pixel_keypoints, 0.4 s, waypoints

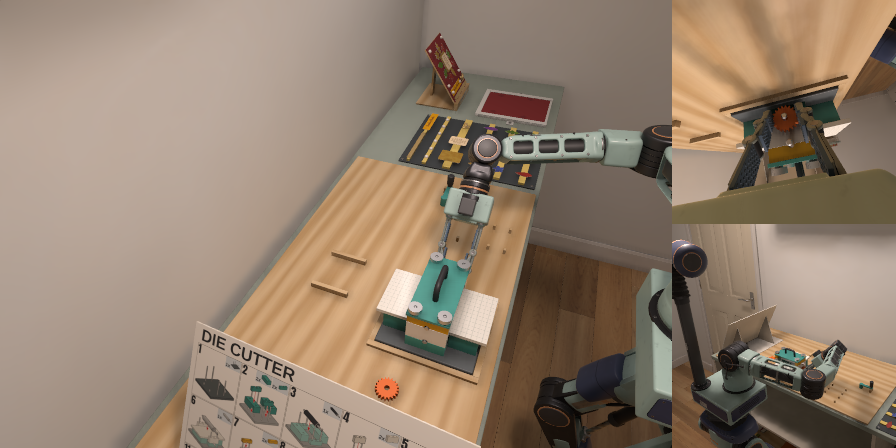R 253 108 1046, -27 96 -1, 91 25 -34, 39. Base. Camera 1657, -4 -76 -65

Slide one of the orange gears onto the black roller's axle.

R627494500598565501628578498 B500500500
